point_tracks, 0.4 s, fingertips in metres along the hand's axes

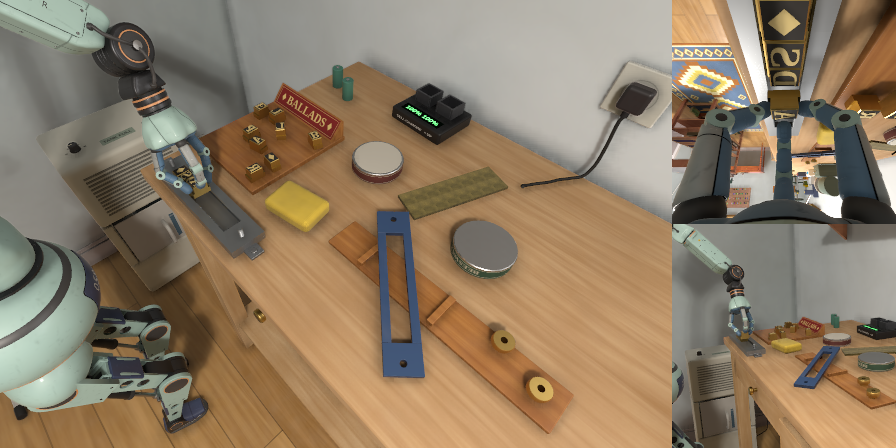R -273 -81 749, 30 81 51, 94 -35 -1, 23, tips 0 -23 146, 21 13 147, -9 5 142. Base. Camera 1577, 0 -63 -78
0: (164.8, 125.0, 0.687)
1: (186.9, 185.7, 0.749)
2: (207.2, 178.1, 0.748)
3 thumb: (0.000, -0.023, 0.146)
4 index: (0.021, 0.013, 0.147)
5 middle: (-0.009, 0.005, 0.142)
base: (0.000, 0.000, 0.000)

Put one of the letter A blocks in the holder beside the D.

0: (164.5, 130.2, 0.703)
1: (190.8, 187.5, 0.765)
2: (203.5, 182.5, 0.765)
3 thumb: (0.000, -0.015, 0.143)
4 index: (0.010, 0.001, 0.140)
5 middle: (-0.010, 0.005, 0.141)
